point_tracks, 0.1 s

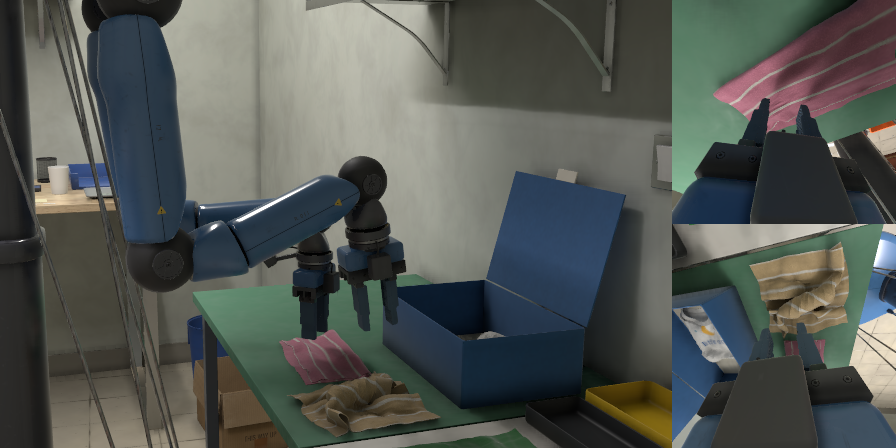R 66 149 1337, 12 96 26, -94 19 -29, 36. L -41 201 1619, 0 98 18, -40 16 -90, 40. Base. Camera 1334, 0 -98 -18
0: (368.5, 244.9, 1.306)
1: (392.8, 313.3, 1.345)
2: (360.2, 321.2, 1.328)
10: (313.7, 266.9, 1.597)
11: (307.0, 332.4, 1.592)
12: (320.2, 323.7, 1.646)
base: (0.000, 0.000, 0.000)

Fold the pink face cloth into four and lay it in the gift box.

0: (378.7, 239.3, 1.278)
1: (404.9, 308.4, 1.317)
2: (373.7, 317.2, 1.302)
10: (315.9, 269.1, 1.590)
11: (311.5, 335.2, 1.582)
12: (320.0, 325.9, 1.640)
